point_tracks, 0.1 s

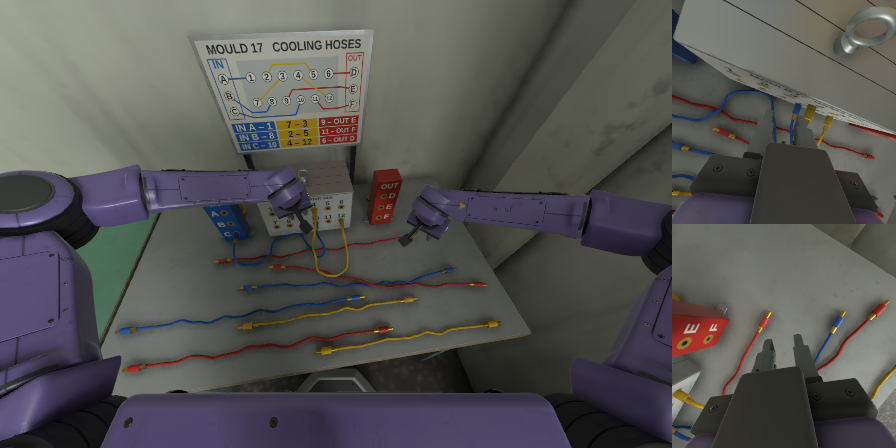R 269 25 684, 25 33 91, 77 50 -40, 28. L -117 -35 685, 0 22 98, 94 -35 7, 31. Base. Head 0 52. Camera 1538, 0 -62 -79
0: (427.9, 217.4, 0.575)
1: (415.9, 227.3, 0.694)
2: (430.5, 235.5, 0.675)
10: (288.8, 198.8, 0.568)
11: (304.8, 208.7, 0.687)
12: (288.9, 214.4, 0.683)
base: (0.000, 0.000, 0.000)
head: (-0.001, 0.907)

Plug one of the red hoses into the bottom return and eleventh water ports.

0: (422.3, 215.9, 0.595)
1: (413.7, 226.3, 0.713)
2: (426.8, 235.4, 0.691)
10: (272.7, 202.0, 0.560)
11: (286.2, 211.2, 0.682)
12: (271.0, 219.5, 0.670)
head: (0.002, 0.905)
